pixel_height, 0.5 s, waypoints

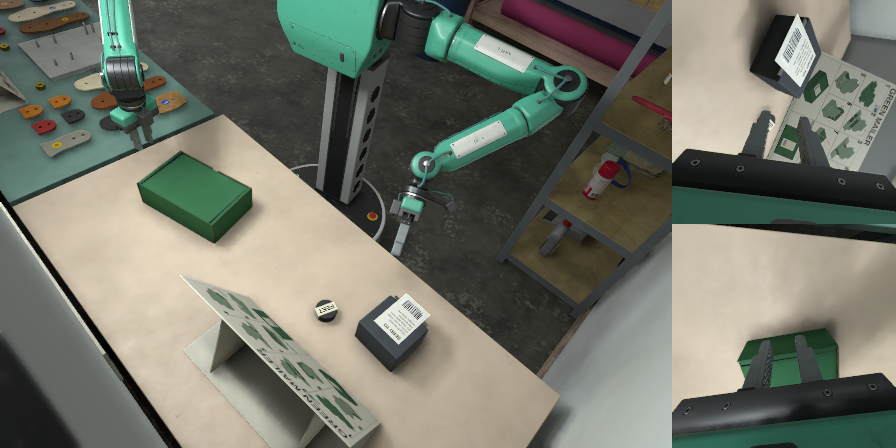R -433 846 950, -1 100 2, 50 -1 86, 27. L 235 840 634, -27 59 -76, -19 -81 -56, 32. Base. Camera 987, 8 76 64, 99 -11 0

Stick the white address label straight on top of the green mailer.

R142141141 L424274126472522498500 B500500500
